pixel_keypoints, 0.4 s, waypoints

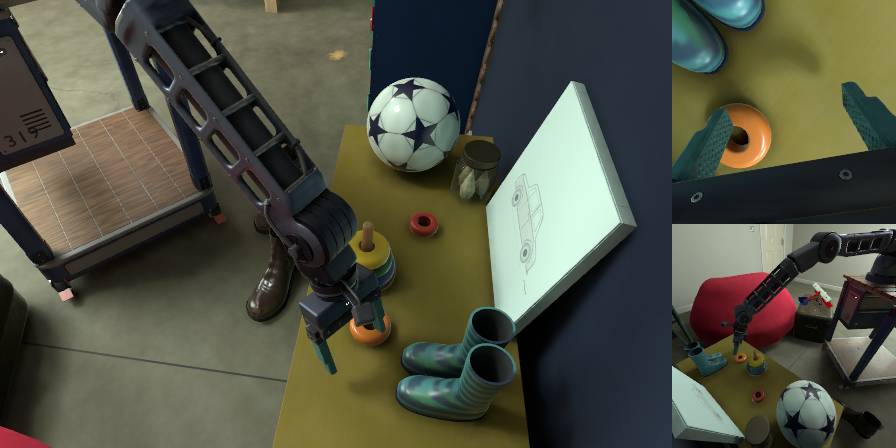R 29 187 712, 23 81 54, -75 50 -43, 94. Camera 1187, -1 -66 -75

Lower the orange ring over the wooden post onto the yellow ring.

R518564536553613541503675544
